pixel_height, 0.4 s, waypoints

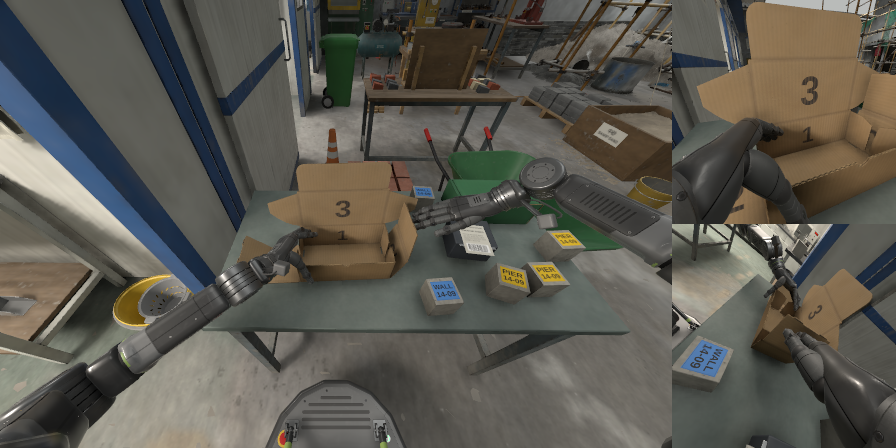R 302 458 382, -8 100 1, -98 -8 17, 29, tips 56 104 75, 27 143 97, 4 153 102, -18 144 97, -39 120 89. L -67 523 372, 63 73 25, 2 31 -95, 96, tips 15 29 114, 21 -106 124, 4 -107 125, -8 -109 121, -29 -106 101. Base. Head 0 45. Camera 599, 0 73 68, 100 0 0

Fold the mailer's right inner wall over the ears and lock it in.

R431230152499488489501i500500500m501501499r500500500l499503497 L312254072498500499500t499500499i500500500m499500500r497498499l505509505
